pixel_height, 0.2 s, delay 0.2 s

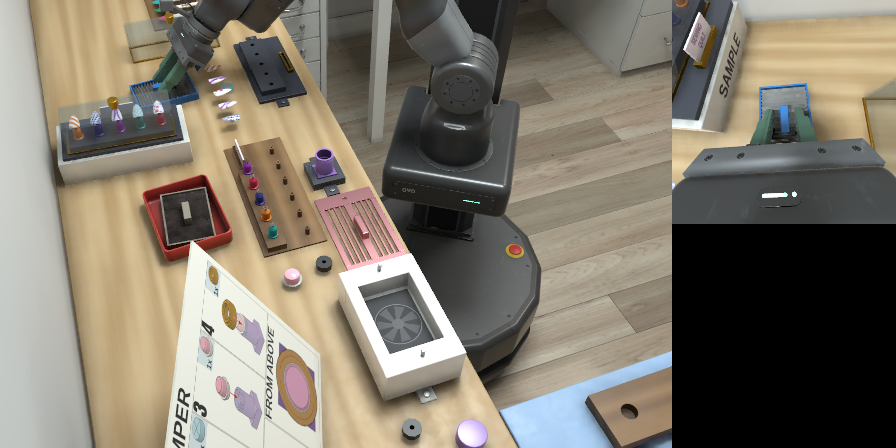R -339 899 1189, -62 73 -29, -42 0 91, 30. Camera 932, 1 74 67, 100 -1 0

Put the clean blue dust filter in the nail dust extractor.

R161081033500499500470
